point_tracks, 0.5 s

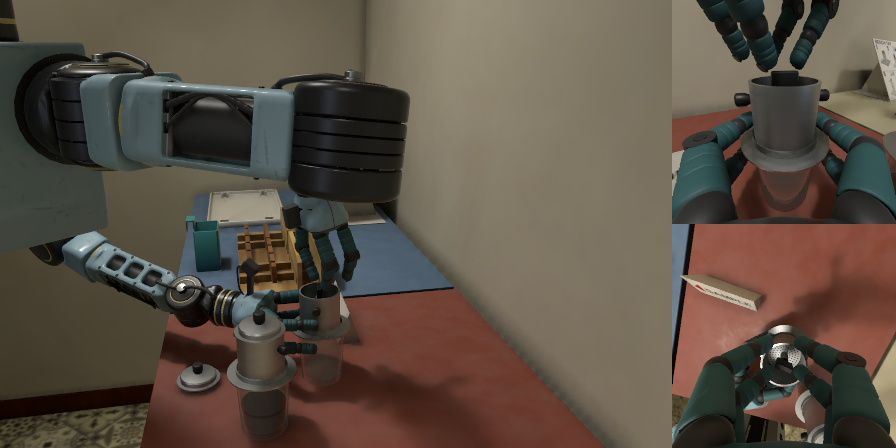R -9 73 807, 15 91 39, 50 27 -82, 20, tips 18 -18 131, 19 18 131, -19 19 131, -19 -18 131. L -29 155 826, 96 12 -25, -28 31 -91, 55, tips 19 36 131, 19 -35 131, -19 -39 131, -19 41 131. Base. Camera 498, 0 -95 -32
0: (315.7, 197.7, 0.760)
1: (322.5, 266.9, 0.823)
2: (335.5, 276.0, 0.790)
3: (0.018, -0.018, 0.131)
4: (0.019, 0.018, 0.131)
5: (-0.019, 0.019, 0.131)
6: (-0.019, -0.018, 0.131)
10: (245.2, 310.4, 0.856)
11: (308.5, 335.1, 0.791)
12: (323.6, 311.8, 0.860)
13: (0.019, 0.036, 0.131)
14: (0.019, -0.035, 0.131)
15: (-0.019, -0.039, 0.131)
16: (-0.019, 0.041, 0.131)
base: (0.000, 0.000, 0.000)

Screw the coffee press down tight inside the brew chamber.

0: (318.3, 208.1, 0.762)
1: (312.0, 277.4, 0.821)
2: (329.5, 277.9, 0.819)
3: (0.018, -0.012, 0.131)
4: (0.019, 0.010, 0.131)
5: (-0.019, 0.011, 0.131)
6: (-0.019, -0.010, 0.131)
10: (245.1, 310.5, 0.856)
11: (310.0, 332.6, 0.798)
12: (322.1, 313.9, 0.853)
13: (0.019, 0.017, 0.127)
14: (0.019, -0.005, 0.123)
15: (-0.019, -0.008, 0.124)
16: (-0.019, 0.010, 0.125)
